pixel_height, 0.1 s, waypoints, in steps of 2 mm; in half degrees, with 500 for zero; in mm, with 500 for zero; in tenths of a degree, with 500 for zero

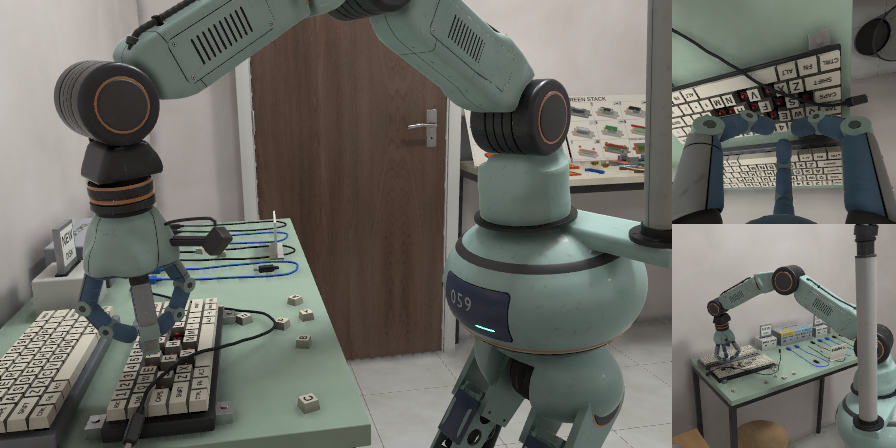R -207 257 554, 1 99 11, -56 9 -82, 20, tips 0 -19 132, 15 8 131, -15 8 131. Base. Camera 1173, -1 23 97, 100 2 0

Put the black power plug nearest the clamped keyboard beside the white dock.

R147342458510434489514t500494501i507504501m493503501 B500500500
